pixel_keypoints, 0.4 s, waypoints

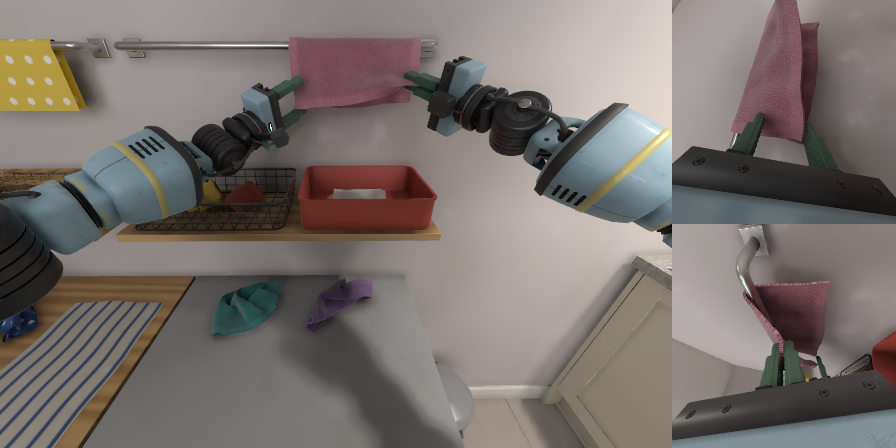R 144 -274 497, -62 -60 50, 1 64 77, 5. L -79 -270 552, 62 -67 41, 1 53 85, 53. Base. Head 0 30. Camera 612, 0 -87 -50

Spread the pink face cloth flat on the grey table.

R628320500575278505572293496 L419346484463322473460285500 B500500500 E500500
